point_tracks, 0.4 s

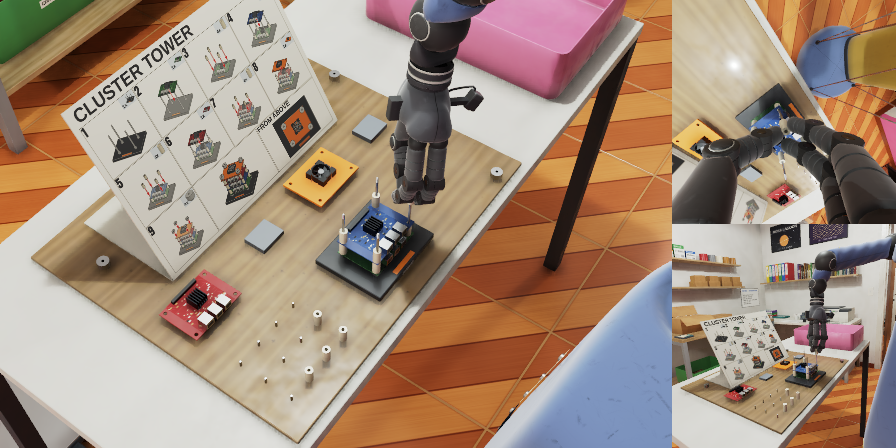R 104 -52 1258, -10 77 63, 25 63 -73, 0, tips 0 -12 176, 15 13 178, -15 7 177. Camera 1088, 0 -62 -78
0: (420.2, 116.4, 1.182)
1: (404.7, 182.6, 1.265)
2: (408.9, 190.9, 1.250)
3: (0.000, -0.012, 0.176)
4: (0.015, 0.013, 0.178)
5: (-0.015, 0.007, 0.177)

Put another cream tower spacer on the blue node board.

0: (418.1, 136.2, 1.212)
1: (403.0, 199.5, 1.295)
2: (407.2, 207.9, 1.280)
3: (0.000, -0.009, 0.174)
4: (0.015, 0.007, 0.176)
5: (-0.015, 0.007, 0.176)
